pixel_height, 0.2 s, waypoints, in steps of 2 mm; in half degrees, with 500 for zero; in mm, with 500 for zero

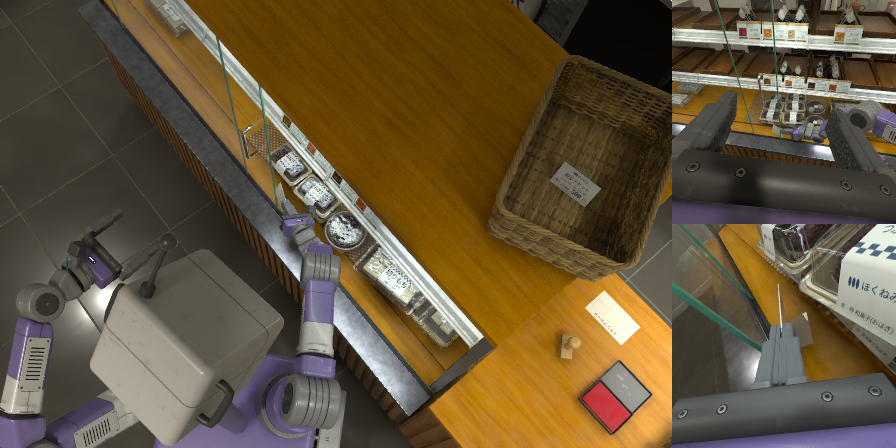R -108 1886 823, -40 37 84, 90 34 28, 0. L -380 1246 477, 62 29 73, 71 20 -67, 94. Camera 1922, 3 93 37, 100 -3 0

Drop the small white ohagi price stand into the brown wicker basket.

R288207027500505500501 L133232338
